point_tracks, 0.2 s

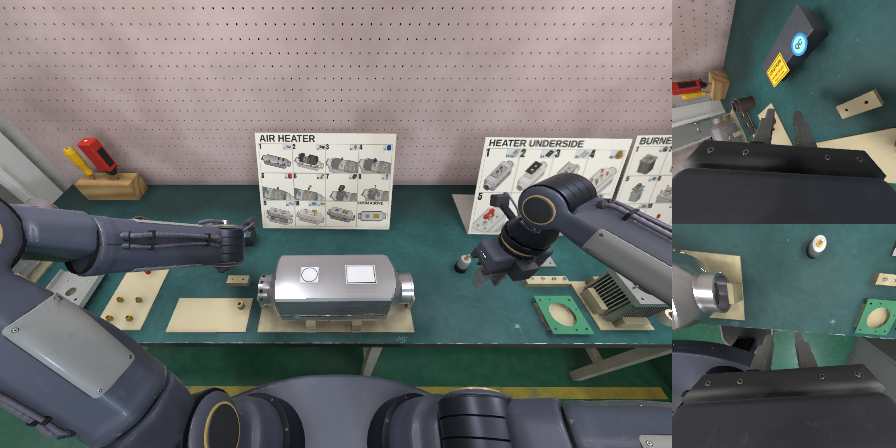R 310 115 541, 0 66 75, 99 -13 11, 30. L -325 64 686, -52 10 85, 48 86 19, 26. Base. Head 0 49. Camera 677, 0 -66 -75
0: (516.6, 244.2, 0.451)
1: (475.0, 281.2, 0.539)
2: (497.5, 277.5, 0.544)
10: (216.3, 246.4, 0.584)
11: (214.8, 255.2, 0.690)
12: (204.6, 240.2, 0.681)
base: (0.000, 0.000, 0.000)
head: (0.001, 0.851)

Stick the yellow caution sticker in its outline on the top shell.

0: (516.5, 244.1, 0.451)
1: (474.9, 281.1, 0.539)
2: (497.4, 277.4, 0.544)
10: (206.6, 251.7, 0.587)
11: (211.1, 253.1, 0.700)
12: (203.5, 237.1, 0.691)
head: (0.000, 0.851)
